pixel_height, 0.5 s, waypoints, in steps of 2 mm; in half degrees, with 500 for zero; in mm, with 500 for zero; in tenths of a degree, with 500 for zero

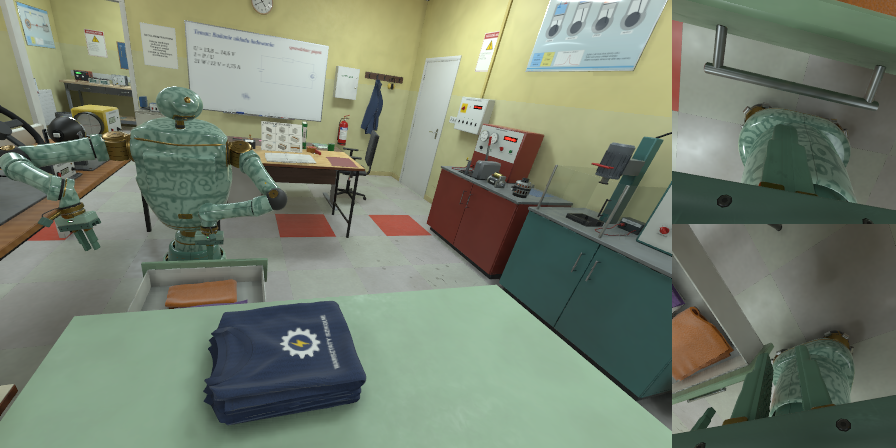R -780 607 913, 26 97 0, -97 26 1, 23. L -464 752 1141, 2 100 -8, -96 0 -26, 0. Base. Camera 1459, 5 41 91, 99 -13 0

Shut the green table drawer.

R090245426 L210263341499500500500
